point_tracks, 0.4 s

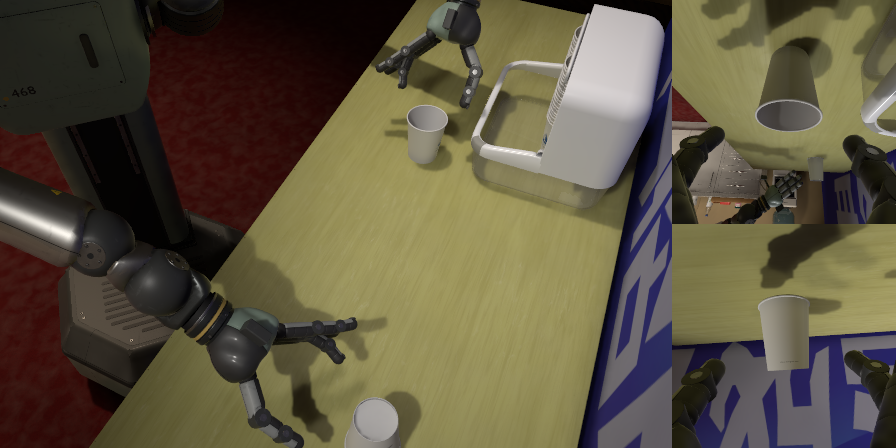R -28 211 725, 76 62 22, 41 -70 58, 102, tips 0 -60 145, 23 98 133, 0 59 146, -23 98 133. L 175 -241 1047, -28 92 27, 87 36 -32, 101, tips 0 61 145, 23 -101 131, 0 -58 147, -23 -101 131. Camera 781, -1 -64 -77
0: (235.9, 337.9, 0.699)
1: (290.6, 438.8, 0.690)
2: (332.9, 352.6, 0.761)
3: (0.000, -0.060, 0.145)
4: (0.023, 0.098, 0.133)
5: (0.000, 0.059, 0.146)
6: (-0.023, 0.098, 0.133)
10: (455.5, 20.2, 1.014)
11: (465.1, 98.3, 1.027)
12: (402.0, 78.7, 1.066)
13: (0.000, 0.061, 0.145)
14: (0.023, -0.101, 0.131)
15: (0.000, -0.058, 0.147)
16: (-0.023, -0.101, 0.131)

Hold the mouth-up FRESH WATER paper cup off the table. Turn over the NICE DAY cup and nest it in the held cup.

0: (242.2, 350.8, 0.705)
1: (303.4, 447.7, 0.691)
2: (340.1, 359.3, 0.764)
3: (0.000, -0.061, 0.145)
4: (0.023, 0.103, 0.129)
6: (-0.023, 0.103, 0.129)
10: (451.8, 17.4, 1.030)
11: (467.2, 93.3, 1.043)
12: (401.6, 78.4, 1.071)
14: (0.023, -0.103, 0.129)
15: (0.000, -0.059, 0.146)
16: (-0.023, -0.103, 0.129)
